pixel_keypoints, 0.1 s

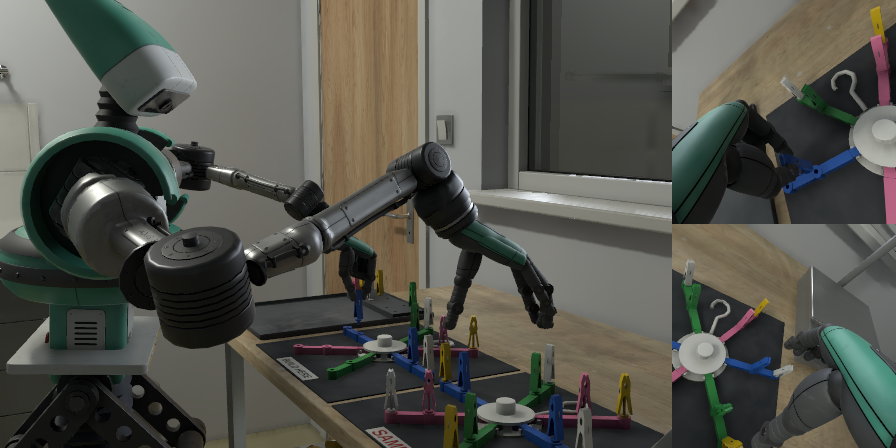R 205 122 1020, 2 99 13, 99 -3 14, 96, tips 15 -12 123, 21 106 124, 4 106 125, -13 107 122, -28 104 102. L 45 139 1581, 3 99 15, -90 9 -43, 0, tips 15 -36 124, 16 -56 125, 7 -45 62, -10 -43 56, -22 -42 51. Base. Camera 441, -2 -99 -13

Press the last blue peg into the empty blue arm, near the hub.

R657502500 L520516500517605500526602500t505471487i506529485m500500500r500500500l500500500 B500500500
